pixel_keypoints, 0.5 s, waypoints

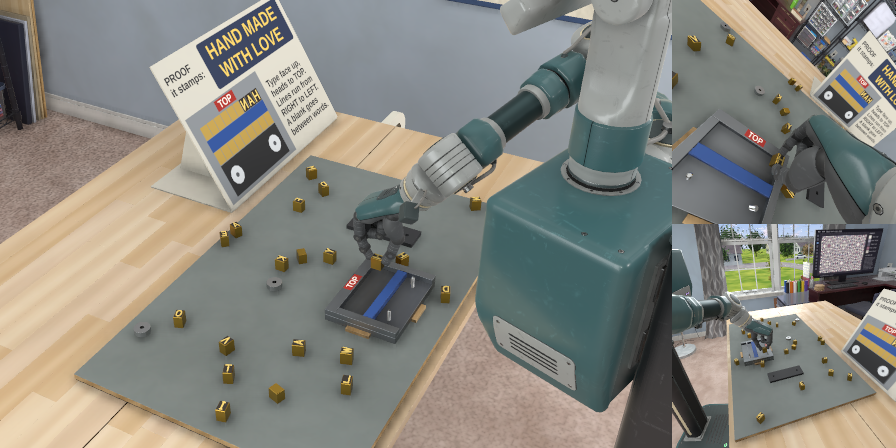R 67 50 1347, 1 80 60, -88 -28 38, 6, tips 16 31 124, 16 60 125, 7 45 65, -10 42 58, -21 41 52. Camera 885, 0 -82 -58

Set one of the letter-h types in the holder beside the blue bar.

R544461512547553512536547511t501507498i501494498r500499500l500500500
